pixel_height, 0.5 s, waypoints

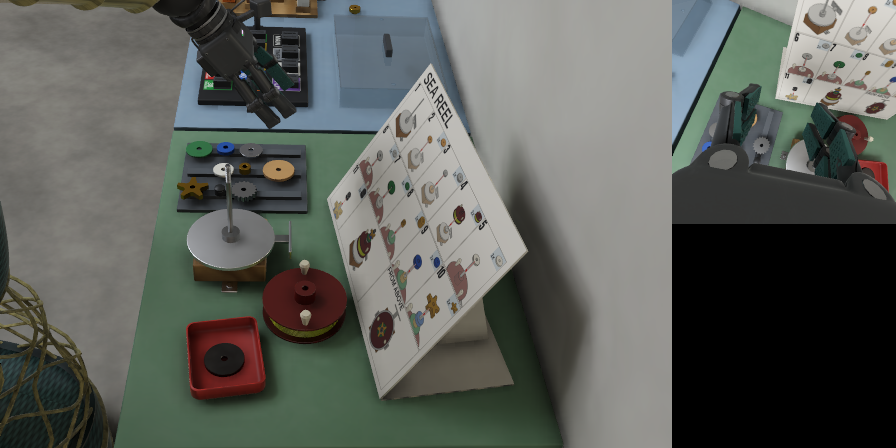R -54 665 1026, 61 79 4, 8 -1 -100, 67. Camera 881, 4 67 74, 100 -6 0

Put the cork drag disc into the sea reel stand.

R283123122501502500500
